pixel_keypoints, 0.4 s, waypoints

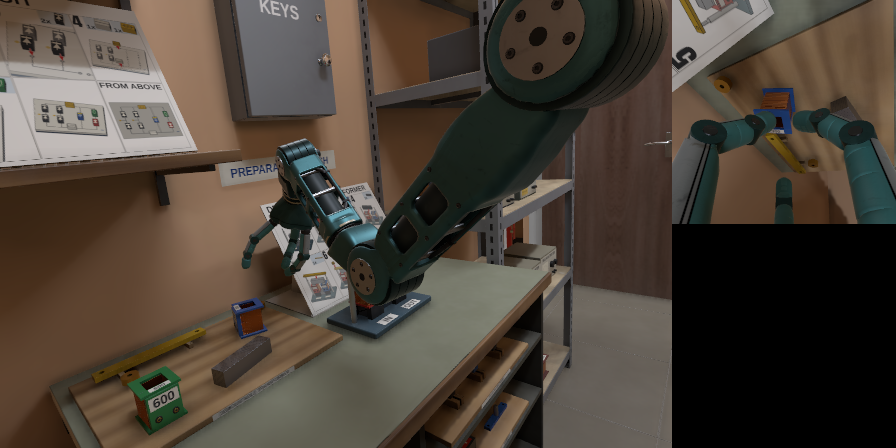R -113 89 801, -23 94 23, -16 20 -97, 58, tips 0 -18 152, 16 9 153, -67 38 152. Base. Camera 1203, -11 -97 -20

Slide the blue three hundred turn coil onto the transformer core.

R461520513i500500500m500500500 B500500500
